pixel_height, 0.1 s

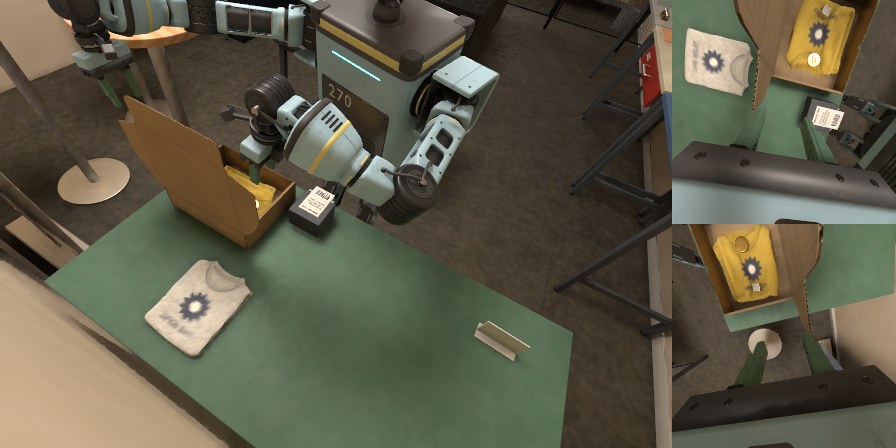R -501 532 756, 13 99 -8, -52 0 -85, 49. L -116 546 534, -16 98 9, 49 0 87, 50. Base. Camera 900, 8 81 58, 99 -10 0

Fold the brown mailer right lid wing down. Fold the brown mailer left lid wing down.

R118100364499499498500 L257177352500501501500 B500500500
